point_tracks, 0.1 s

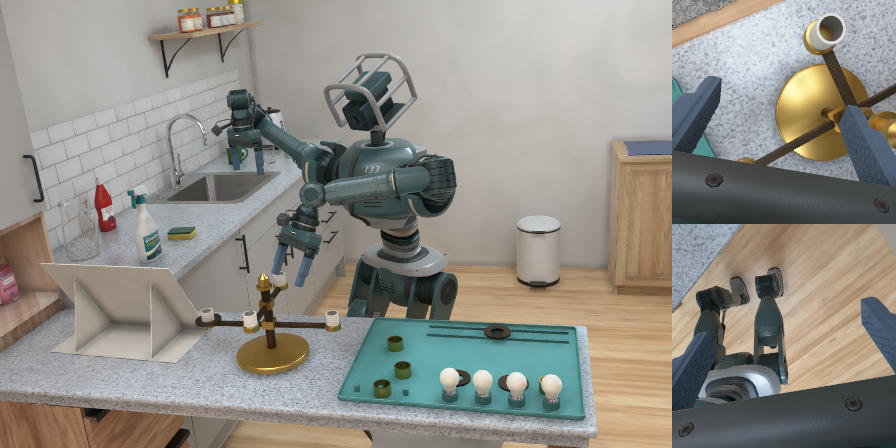R -268 -169 2106, 9 94 32, -69 -17 70, 110. L -118 127 1695, -31 95 5, -62 -24 75, 90. Base. Camera 920, -9 -94 -32
0: (242.1, 128.7, 2.068)
1: (260.4, 170.0, 2.060)
2: (234.7, 165.2, 2.151)
10: (301.9, 228.2, 1.689)
11: (274.4, 268.1, 1.736)
12: (300.0, 281.4, 1.654)
base: (0.000, 0.000, 0.000)

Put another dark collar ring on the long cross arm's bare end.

0: (242.1, 128.7, 2.068)
1: (260.3, 170.1, 2.060)
2: (234.6, 165.2, 2.151)
10: (324.4, 237.2, 1.672)
11: (296.7, 278.6, 1.715)
12: (326.7, 291.1, 1.638)
